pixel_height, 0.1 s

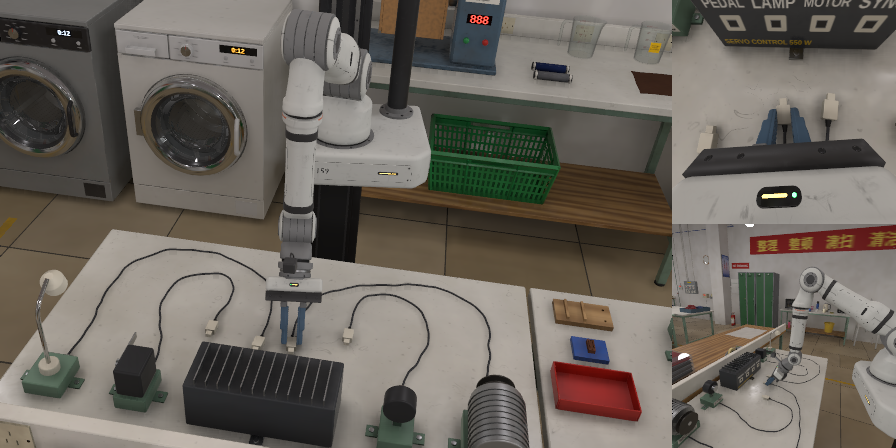R -32 981 1022, 0 78 -62, -100 0 1, 19. Camera 998, 3 56 82, 100 -6 0

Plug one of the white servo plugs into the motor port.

R290333034500500500481
